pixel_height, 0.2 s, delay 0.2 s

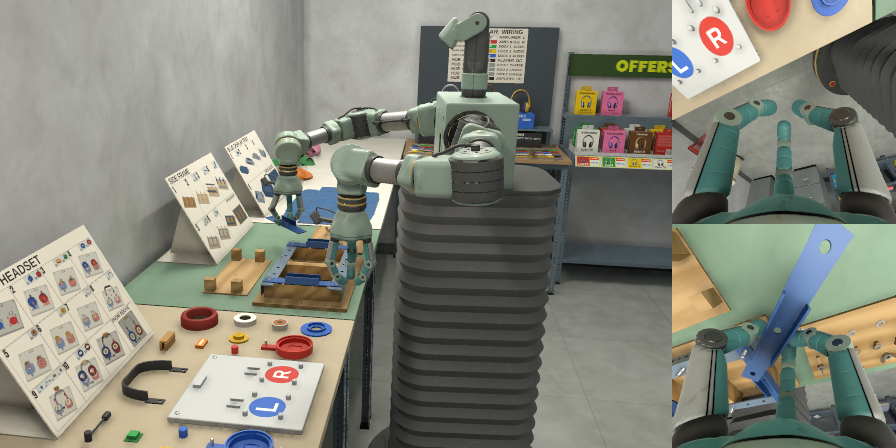R -144 605 2043, 0 100 0, 85 0 52, 20, tips 0 -31 147, 8 9 142, -5 10 143. L 37 514 1319, 0 100 0, 6 0 100, 21, tips 0 19 146, 16 -9 147, -16 -9 147. Base. Camera 702, 0 29 96, 100 -1 0

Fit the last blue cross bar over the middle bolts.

R298226106499455499485t500521492i491489493m510485490 L349276187t500500501i500500500m500500500 B500500500
